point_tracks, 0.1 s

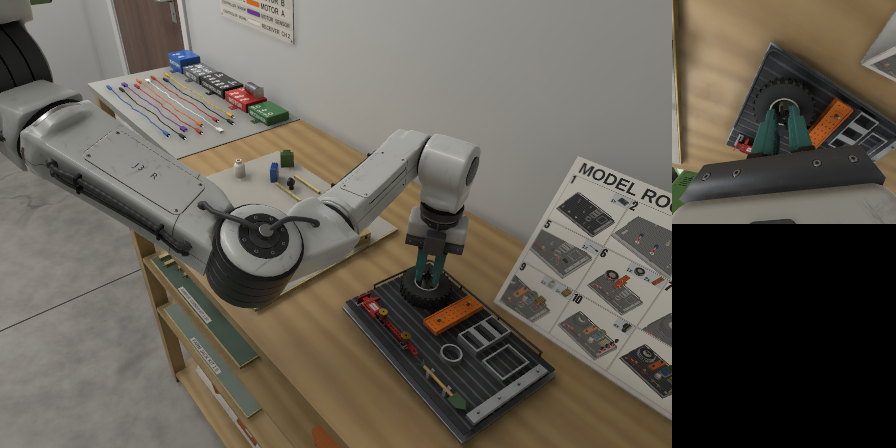R 165 88 847, -4 80 60, 96 20 -20, 18. Base. Camera 649, 3 -80 -60
0: (438.3, 218.2, 0.775)
1: (416.6, 269.8, 0.850)
2: (437.7, 274.4, 0.843)
base: (0.000, 0.000, 0.000)

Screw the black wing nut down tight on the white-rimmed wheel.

0: (438.3, 218.4, 0.775)
1: (410.6, 268.6, 0.853)
2: (443.9, 275.9, 0.841)
